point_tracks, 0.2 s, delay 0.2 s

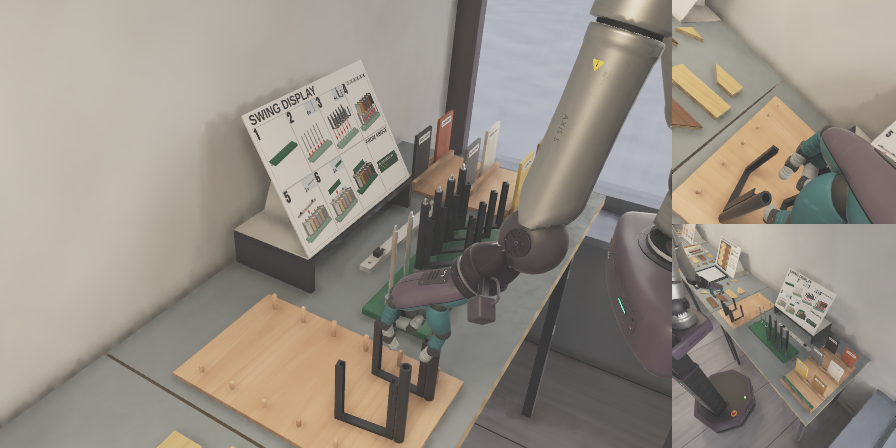R 100 167 837, -6 83 55, -91 -28 32, 17, tips 15 25 124, 15 69 125, 7 44 74, -10 40 66, -22 39 60. Base. Camera 773, 1 -85 -53
0: (421.3, 276.7, 0.772)
1: (421.9, 351.5, 0.831)
2: (396.2, 342.3, 0.843)
3: (0.015, 0.025, 0.124)
4: (0.015, 0.069, 0.125)
5: (0.007, 0.044, 0.074)
6: (-0.010, 0.040, 0.066)
7: (-0.022, 0.039, 0.060)
base: (0.000, 0.000, 0.000)

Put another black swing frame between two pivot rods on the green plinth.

0: (421.0, 280.1, 0.774)
1: (421.4, 354.6, 0.834)
2: (395.9, 345.4, 0.845)
3: (0.014, 0.025, 0.124)
5: (0.006, 0.043, 0.074)
